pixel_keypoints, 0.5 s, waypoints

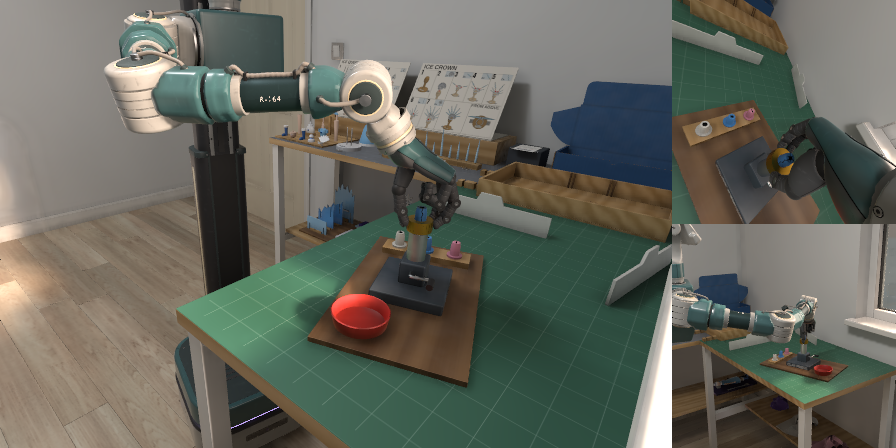R 135 -9 652, -4 92 40, 99 -2 15, 34, tips 16 23 124, 24 71 125, 6 72 125, -10 41 57, -22 41 52. Camera 1179, 4 -92 -39

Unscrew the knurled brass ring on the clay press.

R594377497578493483591483511t499524493i499489497m500488497r499502498l500500499
